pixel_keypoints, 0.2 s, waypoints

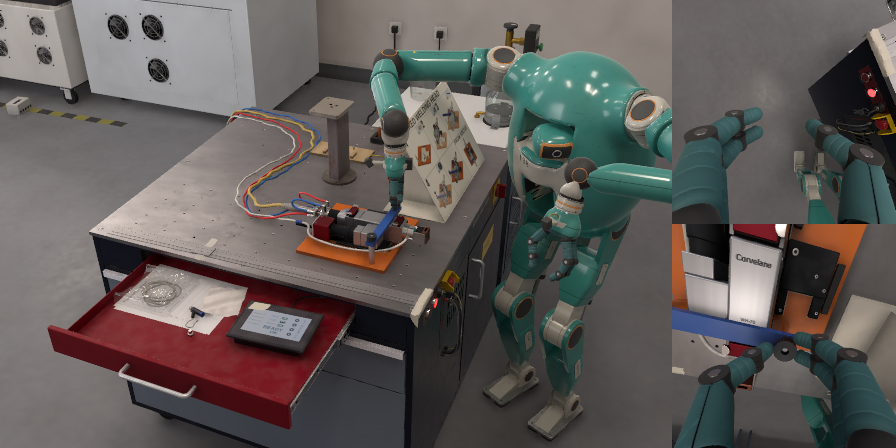R 164 -63 2132, 4 85 53, 15 -53 84, 22, tips 0 -20 146, 12 18 147, -12 18 147. L 483 103 1786, -26 92 30, -63 -39 67, 47, tips 0 33 146, 12 -32 146, -12 -31 146. Base. Camera 2002, -3 -84 -54

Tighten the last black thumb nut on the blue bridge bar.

R558407500557467503558461497t500504499i500497499m500496499 L724494500t500500500i500500500m500500500 B500500500
